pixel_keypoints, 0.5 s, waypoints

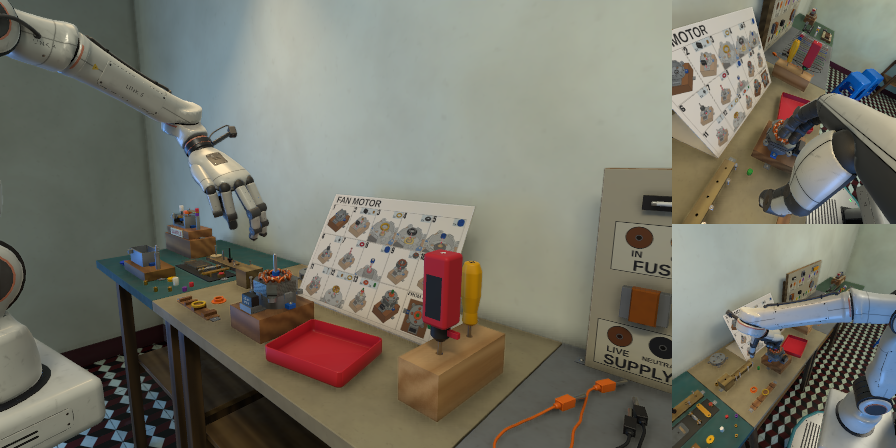R -216 5 936, 15 93 35, 68 16 -71, 91, tips 22 10 177, 34 122 178, 9 123 178, -14 57 94, -30 55 85. Base. Camera 366, -1 -99 -17

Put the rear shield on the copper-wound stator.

R402449661398508645424516658t500497500i500503500m500503500r500500499l500500500 B500500500
